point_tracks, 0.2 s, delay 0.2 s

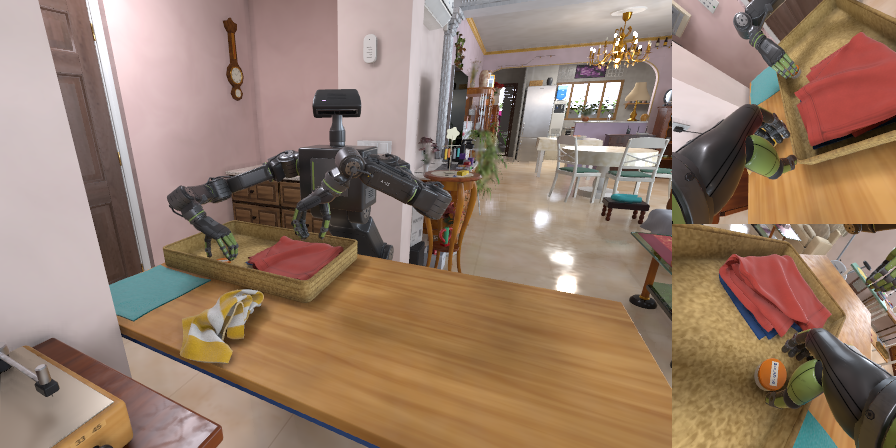R -387 102 1121, 1 95 31, 99 3 -13, 71, tips 15 4 125, 21 90 125, 4 90 126, -13 90 121, -28 91 108. L -62 27 918, 0 97 23, 96 7 -27, 28, tips 15 -25 124, 21 -69 125, 4 -68 126, -13 -69 122, -27 -71 109. Base. Camera 1295, -1 -95 -31
0: (216.3, 219.4, 1.084)
1: (207.8, 252.7, 1.126)
2: (233.2, 253.9, 1.115)
3: (0.015, 0.004, 0.125)
4: (0.021, 0.090, 0.125)
5: (0.004, 0.090, 0.126)
6: (-0.013, 0.090, 0.121)
7: (-0.028, 0.091, 0.108)
10: (311.9, 189.5, 0.891)
11: (320.9, 233.3, 0.912)
12: (304.4, 232.0, 0.925)
13: (0.015, -0.025, 0.124)
14: (0.021, -0.069, 0.125)
15: (0.004, -0.068, 0.126)
16: (-0.013, -0.069, 0.122)
17: (-0.027, -0.071, 0.109)
base: (0.000, 0.000, 0.000)

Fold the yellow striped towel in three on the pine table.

0: (215.5, 206.0, 1.065)
1: (207.3, 240.2, 1.110)
2: (232.4, 241.9, 1.092)
5: (0.004, 0.091, 0.126)
7: (-0.028, 0.092, 0.109)
10: (312.0, 189.5, 0.891)
11: (320.9, 233.3, 0.912)
12: (304.5, 232.0, 0.925)
13: (0.014, -0.024, 0.125)
16: (-0.012, -0.068, 0.122)
17: (-0.028, -0.070, 0.109)
